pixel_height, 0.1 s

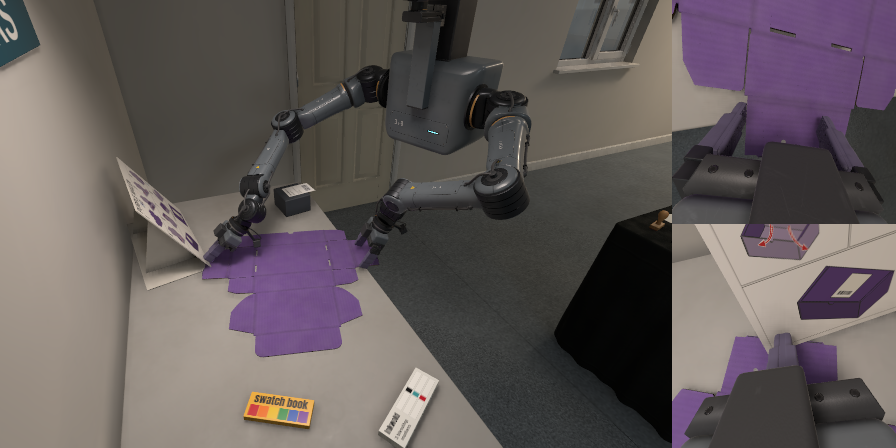R -398 731 911, -69 67 -29, -39 0 92, 0. L 98 737 948, -41 91 7, -10 -12 99, 94. Base. Camera 760, 1 55 84, 100 -2 0

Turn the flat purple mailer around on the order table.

R207257027500499499500 L360251022503501500500 B500500500
